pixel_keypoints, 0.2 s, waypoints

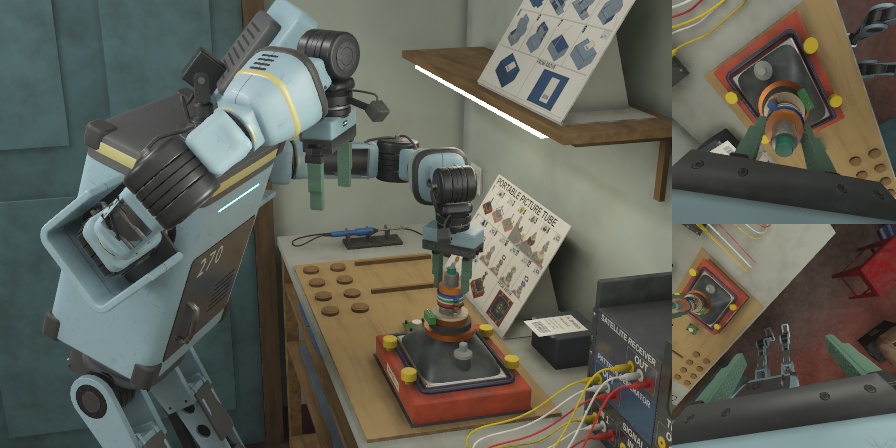R -7 -53 1312, 2 94 34, -34 33 -88, 110. L 230 120 1696, 2 94 34, -84 -17 51, 48. Base. Camera 926, -2 -94 -34

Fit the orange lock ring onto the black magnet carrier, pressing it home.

R493335500 L615506501600586499627594502
